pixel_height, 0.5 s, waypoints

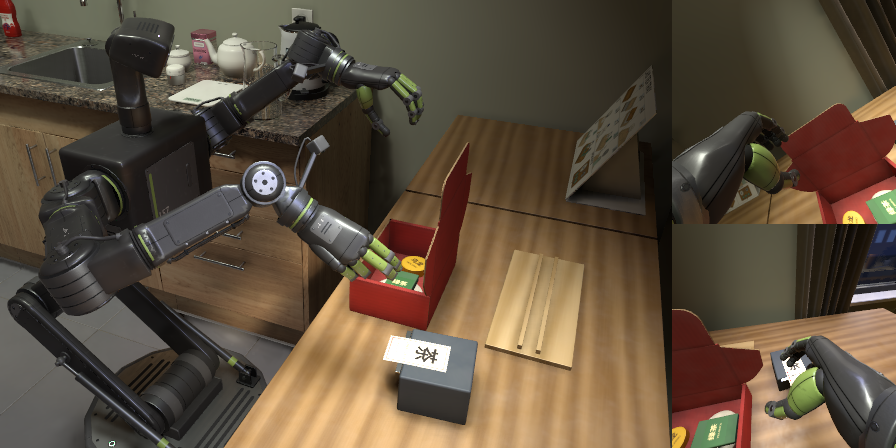R 67 554 815, 52 77 36, 63 -6 -77, 66, tips 15 5 125, 23 88 126, 6 84 125, -10 41 66, -21 39 60. L 119 419 1070, 48 85 -22, -78 53 33, 46, tips 15 -16 124, 21 -77 125, 4 -78 125, -12 -78 122, -28 -80 109. Base. Camera 755, 0 51 86, 100 -1 0

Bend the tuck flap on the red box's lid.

R394257212501487487480t500511500i500490500m500491500r500499500l500500500 L404124341500500500498t500499500i500501500m500500500r500500500l500501500 B500500500
